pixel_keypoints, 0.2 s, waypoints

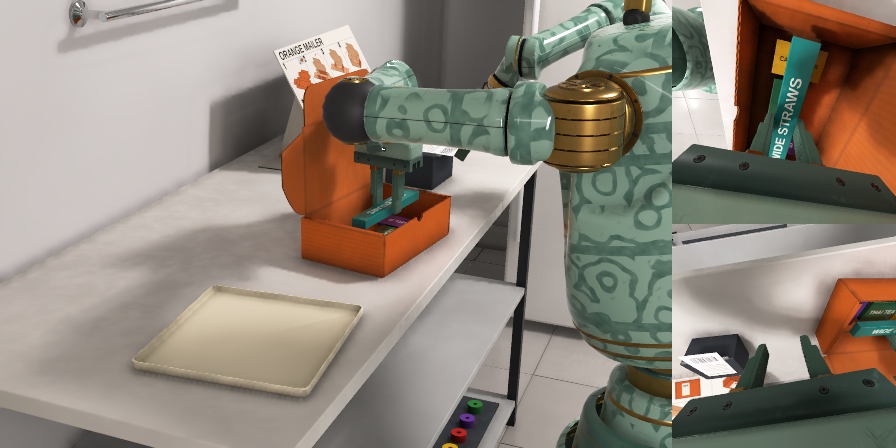R 246 -142 1865, -47 77 43, -30 32 -90, 45. L 89 -34 1707, -1 94 35, -84 -19 50, 27. Base. Camera 632, 1 -94 -34

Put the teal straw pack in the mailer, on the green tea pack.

R660311500 L550395506539489505559496507 B500500500
